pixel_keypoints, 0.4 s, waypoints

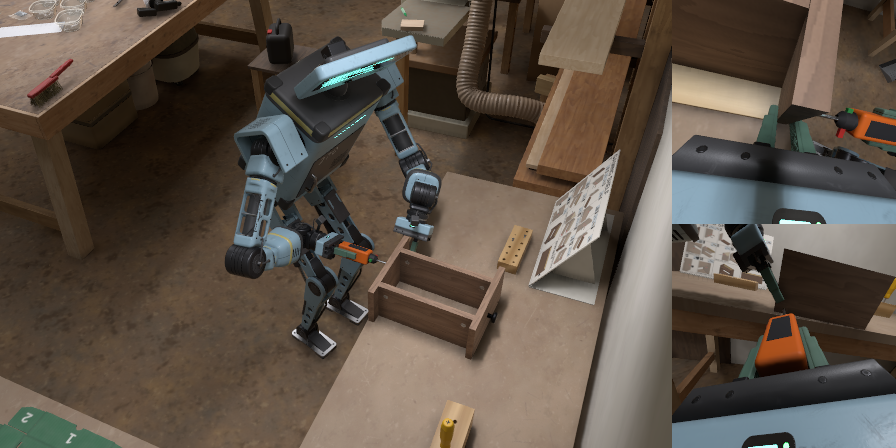R 64 94 2141, 88 27 -38, -45 25 -86, 42. L 217 108 2072, -25 96 15, -88 -29 37, 18. Base. Camera 2312, -5 -73 -68

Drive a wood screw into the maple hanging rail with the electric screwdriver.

R487527500523539497516546501 L580495500567549497574552501 B500500500
